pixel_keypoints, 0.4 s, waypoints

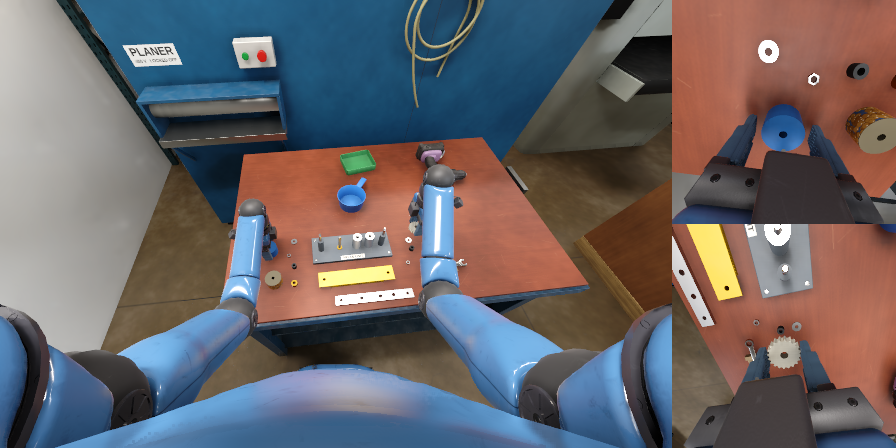R 275 7 846, 0 58 82, -11 -81 57, 44. L -251 89 928, 0 58 82, 11 81 -57, 74. Base. Head 0 55. Camera 845, 0 -57 -82

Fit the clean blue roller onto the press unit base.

R589468499581511504576492496 L425508504432544517433525492 B500500500 E497500
